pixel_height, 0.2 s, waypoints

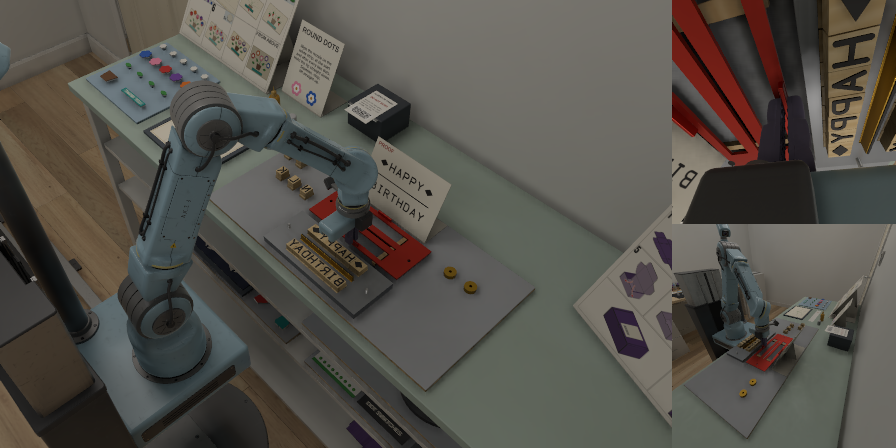R 36 1050 918, 0 100 0, -73 0 -68, 4. Camera 1087, 0 74 67, 100 0 0

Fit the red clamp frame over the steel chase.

R351235036500500500496
